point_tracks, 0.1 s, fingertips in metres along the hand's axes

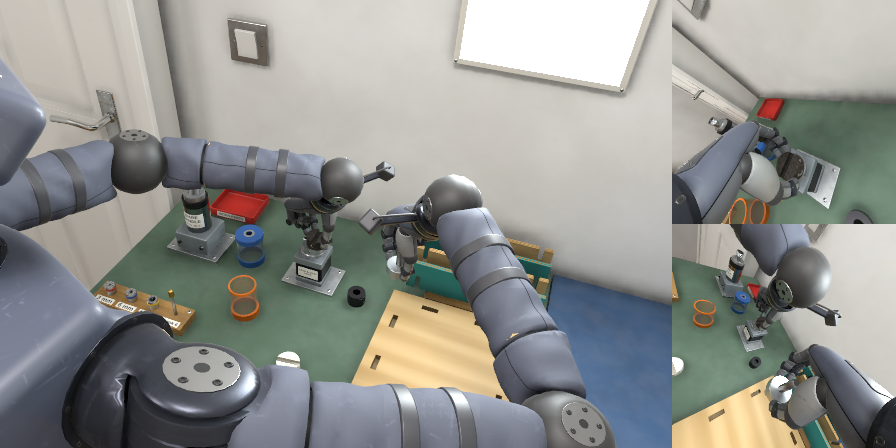R 102 62 945, -2 77 64, -25 -62 74, 33, tips 16 22 124, 24 70 125, 6 70 125, -10 43 56, -22 42 50. L -36 21 1124, -2 77 64, 51 55 -66, 37, tips 15 -20 124, 24 -71 125, 6 -71 125, -10 -40 66, -21 -39 59. Base. Camera 849, 2 -77 -64
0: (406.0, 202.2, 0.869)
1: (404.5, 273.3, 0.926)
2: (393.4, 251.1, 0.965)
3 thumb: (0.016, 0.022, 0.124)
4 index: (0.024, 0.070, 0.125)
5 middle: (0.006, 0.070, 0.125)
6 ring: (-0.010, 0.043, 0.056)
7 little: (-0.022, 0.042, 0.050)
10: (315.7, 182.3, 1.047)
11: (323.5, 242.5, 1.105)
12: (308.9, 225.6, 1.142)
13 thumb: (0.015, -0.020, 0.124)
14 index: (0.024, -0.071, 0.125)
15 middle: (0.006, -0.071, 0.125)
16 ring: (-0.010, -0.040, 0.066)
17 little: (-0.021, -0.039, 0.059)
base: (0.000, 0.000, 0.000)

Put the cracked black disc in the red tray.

0: (406.1, 201.9, 0.869)
1: (402.9, 269.8, 0.931)
2: (395.0, 253.8, 0.959)
3 thumb: (0.018, 0.047, 0.117)
4 index: (0.022, 0.057, 0.122)
5 middle: (0.006, 0.058, 0.121)
6 ring: (-0.011, 0.043, 0.056)
10: (316.0, 182.5, 1.047)
11: (321.3, 239.8, 1.111)
12: (311.4, 228.3, 1.136)
13 thumb: (0.019, -0.059, 0.110)
14 index: (0.022, -0.052, 0.120)
15 middle: (0.005, -0.052, 0.117)
16 ring: (-0.010, -0.041, 0.063)
17 little: (-0.021, -0.039, 0.057)
